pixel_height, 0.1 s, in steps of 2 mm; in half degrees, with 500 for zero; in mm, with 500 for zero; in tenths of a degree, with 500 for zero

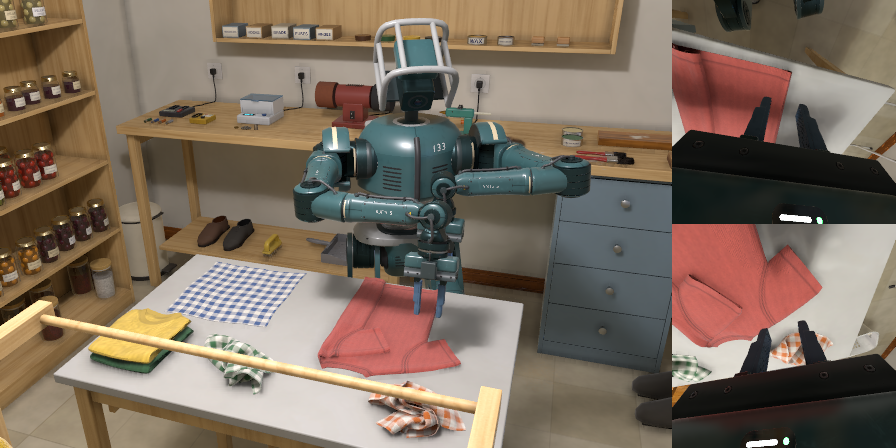R 184 742 1179, -8 96 -28, 95 -1 -32, 37. L 245 760 1428, -2 100 -5, 95 0 -32, 34. Base. Camera 1661, -1 41 91, 100 2 0

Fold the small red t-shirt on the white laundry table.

R432327440494500503500 L437273434502500499500 B500500500
